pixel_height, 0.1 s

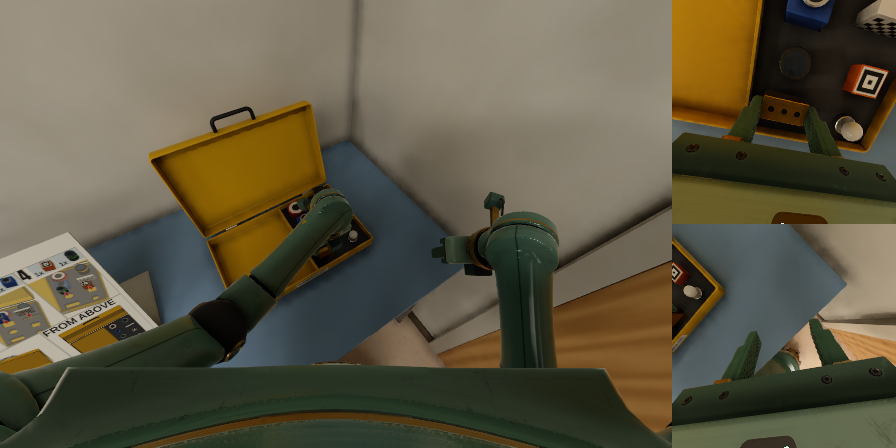R 254 492 256, 0 91 42, 100 0 0, 61. L -32 621 343, -10 98 15, 84 0 54, 51. Base. Head 0 56. Camera 676, 0 83 56, 100 0 0

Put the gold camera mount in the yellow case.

R451252184 L325247052500500500490 B500500500
